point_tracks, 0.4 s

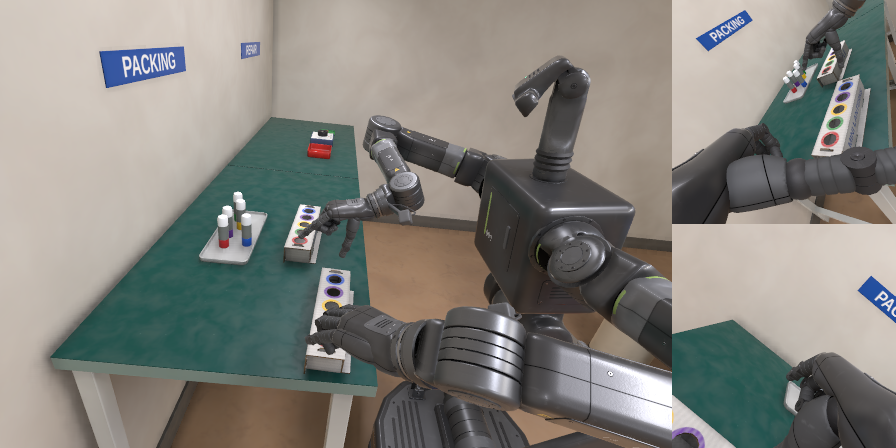R -28 45 826, -51 79 35, -86 -42 -31, 63, tips 15 -6 125, 15 102 125, 6 43 75, -10 40 66, -21 38 60. L 29 195 497, -25 75 61, 58 62 -53, 76, tips 116 9 52, 23 -81 105, 4 -84 112, -13 -79 106, -32 -103 103. Base. Camera 1366, 10 -88 -46
0: (350.2, 200.7, 0.784)
1: (338.4, 249.7, 0.839)
2: (307.1, 235.3, 0.813)
3: (0.015, -0.006, 0.125)
4: (0.015, 0.102, 0.125)
5: (0.006, 0.043, 0.075)
6: (-0.010, 0.040, 0.066)
7: (-0.021, 0.038, 0.060)
10: (384.6, 311.5, 0.424)
11: (378.4, 393.3, 0.472)
12: (335.8, 335.8, 0.523)
13: (0.116, 0.009, 0.052)
14: (0.023, -0.081, 0.105)
15: (0.004, -0.084, 0.112)
16: (-0.013, -0.079, 0.106)
17: (-0.032, -0.103, 0.103)
base: (0.000, 0.000, 0.000)

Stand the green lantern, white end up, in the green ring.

0: (323.7, 180.1, 0.854)
1: (311.0, 227.5, 0.889)
2: (291.0, 217.1, 0.882)
3: (0.015, 0.013, 0.125)
4: (0.015, 0.080, 0.125)
6: (-0.010, 0.040, 0.067)
7: (-0.021, 0.039, 0.060)
10: (384.4, 310.6, 0.425)
11: (378.4, 392.6, 0.473)
12: (335.7, 335.1, 0.524)
15: (0.004, -0.083, 0.112)
16: (-0.013, -0.079, 0.105)
17: (-0.033, -0.104, 0.103)
